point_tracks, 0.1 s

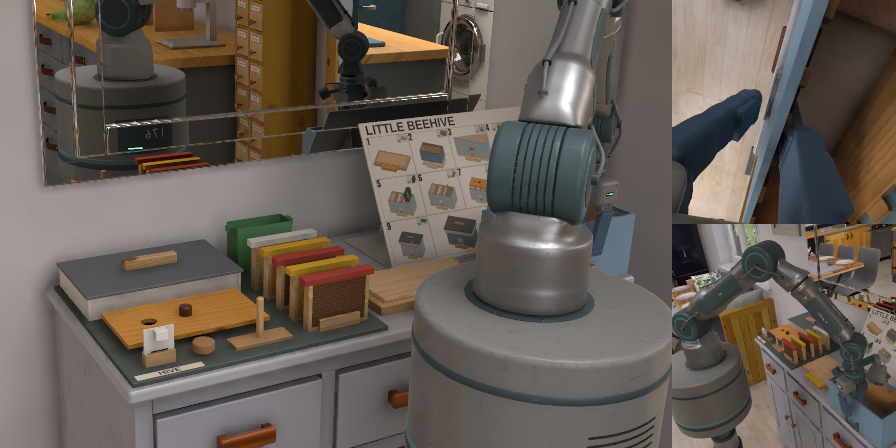R 467 45 1944, -4 94 33, -52 -30 80, 25. Base. Camera 748, 3 -94 -33
0: (585.2, 186.7, 1.905)
1: (586.3, 250.1, 1.926)
2: (569.5, 242.6, 1.963)
base: (0.000, 0.000, 0.000)

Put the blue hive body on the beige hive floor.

0: (585.6, 187.1, 1.904)
1: (583.1, 248.9, 1.933)
2: (573.3, 244.5, 1.954)
